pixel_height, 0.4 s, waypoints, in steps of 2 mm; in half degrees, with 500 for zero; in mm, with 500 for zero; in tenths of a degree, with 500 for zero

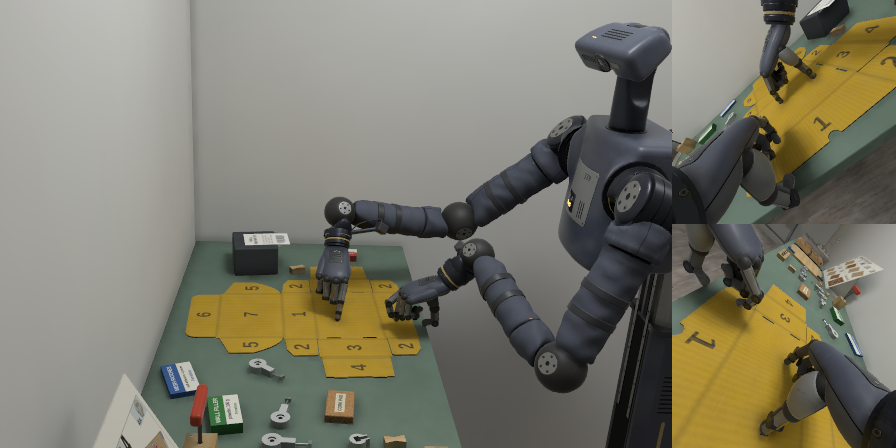R 41 812 1629, -1 100 -3, -6 -3 -100, 64, tips 15 -11 123, 15 93 126, 6 44 74, -10 40 66, -21 39 60. L 197 810 1549, -12 99 1, 99 12 -5, 31, tips 16 -15 108, 16 -79 108, 6 -44 74, -10 -40 66, -21 -39 59. Base. Camera 1678, 1 35 94, 100 -4 0

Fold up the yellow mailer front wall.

R339309428500498499502t502501500i503506499m500500500r500500500l500500500 L408324434500500500500t500500500i500500500r500500500l499500500 B500500500
